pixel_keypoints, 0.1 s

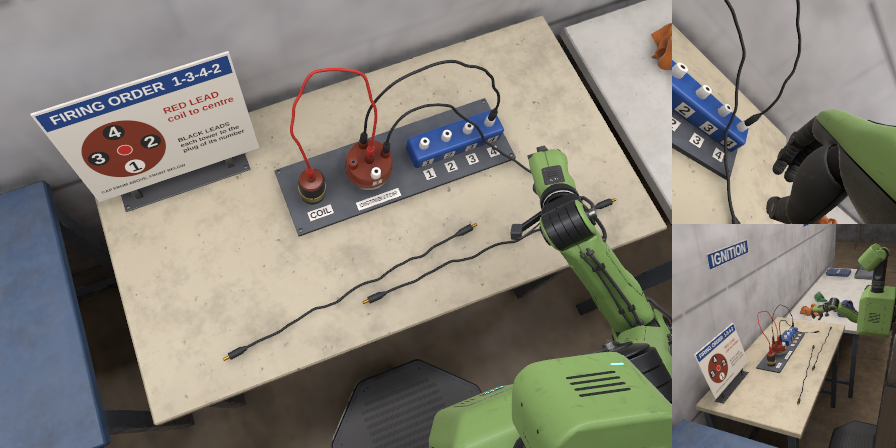R 408 -96 1147, 30 1 95, -16 -98 6, 24, tips 15 27 124, 24 66 125, 7 66 126, -10 41 66. Base. Camera 1242, 0 -32 -95

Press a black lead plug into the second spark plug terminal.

R705418500704442500701410500t500500501m501501500r500500500 B500500463
